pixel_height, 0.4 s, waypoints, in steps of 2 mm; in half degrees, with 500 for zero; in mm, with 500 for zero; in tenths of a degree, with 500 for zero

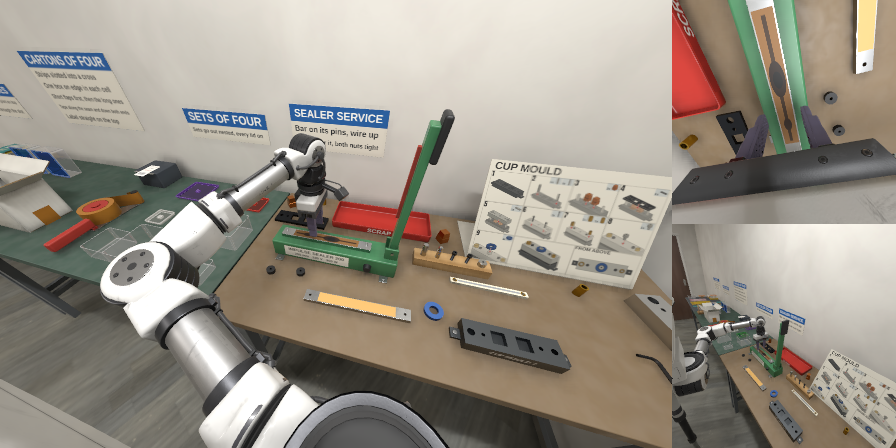R -57 426 487, 3 100 0, -24 1 -97, 46. Base. Camera 1339, 0 65 76, 100 0 0

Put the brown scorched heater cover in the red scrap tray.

R317235437500502500500 B500500500
